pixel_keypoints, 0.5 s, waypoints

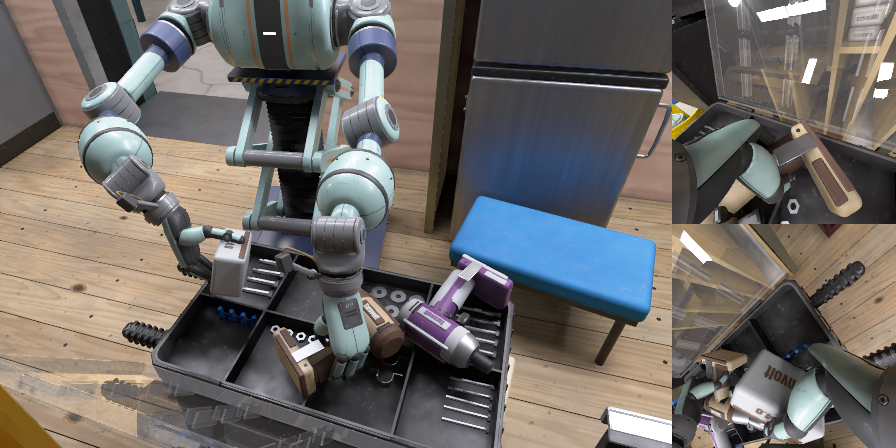R -175 61 814, 98 19 1, -18 89 42, 68, tips 16 9 125, 21 92 127, 4 92 125, -13 92 121. L -19 222 751, -30 66 69, -47 -73 49, 4, tips 20 -39 120, 20 -63 124, 4 -53 121, -12 -54 119. Camera 1252, -6 -76 -65

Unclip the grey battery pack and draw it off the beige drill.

R332530499400522503397576495t502544489i500481501m500484498r500493500 L511648503483693504492718500t502504500i500497500m500496501r500496500
